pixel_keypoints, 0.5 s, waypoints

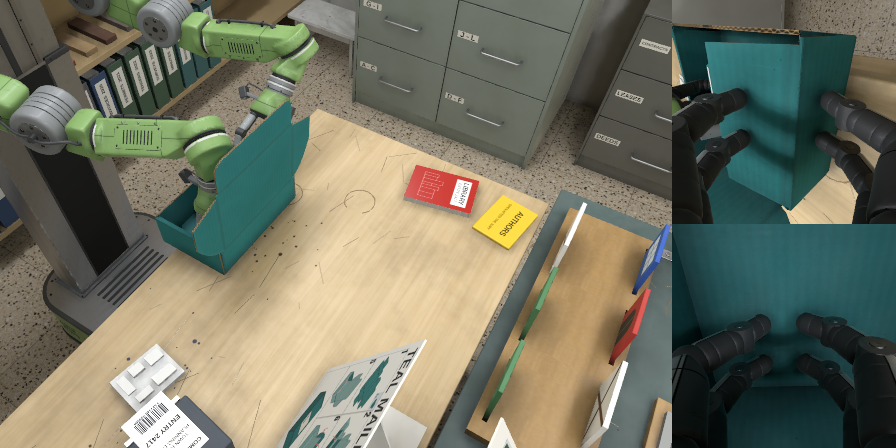R -227 17 1168, -1 63 77, 53 -65 54, 18, tips 18 -17 147, 18 17 147, -18 18 147, -18 -18 147. L -178 -142 1223, -38 91 18, 37 -3 93, 54, tips 18 35 146, 18 -35 147, -18 -36 147, -18 35 147. Base. Camera 934, 1 -64 -77

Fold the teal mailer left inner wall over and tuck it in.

R381458507383526506397505508t501501500i500502502m500498500r500502500 L427331479425405499407414509t500497500i500505499m500506499r500495499 B500500500
